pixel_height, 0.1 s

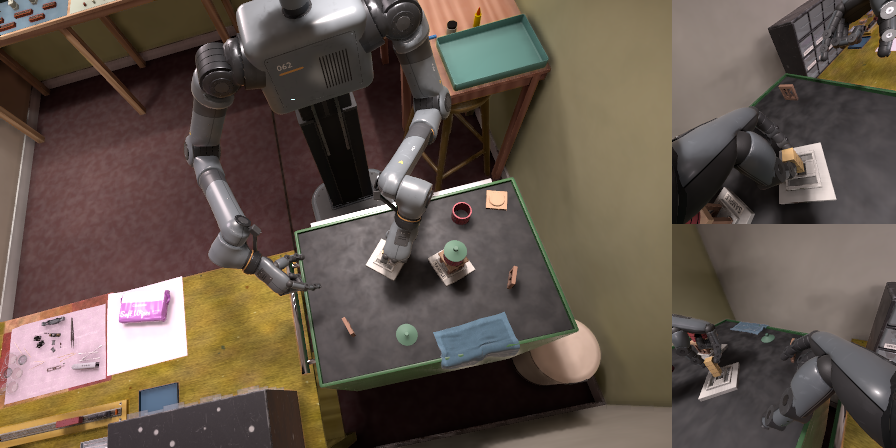R -256 1052 306, 64 71 30, 43 -1 -90, 55, tips 17 -2 124, 28 94 125, 6 44 75, -13 40 67. L -37 1086 361, -18 98 10, 24 -5 97, 5, tips 17 -31 123, 25 -59 125, 6 -45 63, -14 -43 56. Base. Camera 1167, -15 91 38, 99 17 0

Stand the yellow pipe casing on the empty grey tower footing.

R306272116t500500500i500499500m500500501r500501500 L388252078498503502495t502493498i499507498m500500500r500500500 B500500500
